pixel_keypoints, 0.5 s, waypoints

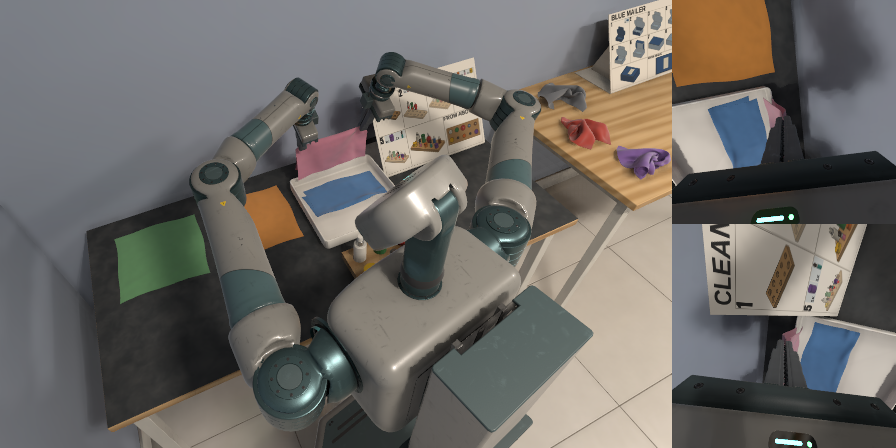R 86 -312 1368, -22 35 91, 40 88 -24, 3. L -104 -240 1312, -7 29 95, -41 -88 24, 2. Base. Camera 1810, -4 -66 -75

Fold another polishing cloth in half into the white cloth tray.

R537334521524361520528372518 L466367522465390521468402519 B500500500
